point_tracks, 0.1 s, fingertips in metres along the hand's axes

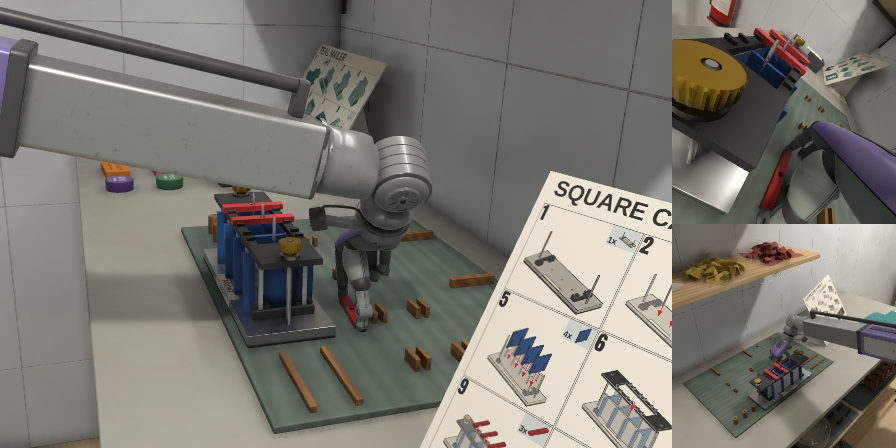R 21 107 972, -4 96 28, -23 -28 93, 49, tips 15 0 122, 15 95 121, 7 32 75, -8 29 69, -16 31 60. Base. Camera 1229, 4 -95 -32
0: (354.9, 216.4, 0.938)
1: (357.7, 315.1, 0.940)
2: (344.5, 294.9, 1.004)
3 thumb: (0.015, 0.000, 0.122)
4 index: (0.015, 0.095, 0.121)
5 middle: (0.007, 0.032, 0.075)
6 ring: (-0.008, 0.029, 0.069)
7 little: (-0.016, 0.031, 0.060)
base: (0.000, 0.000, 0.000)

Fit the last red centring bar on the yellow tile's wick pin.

0: (355.3, 206.8, 0.934)
1: (356.5, 303.5, 0.944)
2: (346.1, 288.0, 0.994)
3 thumb: (0.015, 0.008, 0.123)
4 index: (0.015, 0.089, 0.122)
5 middle: (0.007, 0.032, 0.073)
6 ring: (-0.008, 0.029, 0.066)
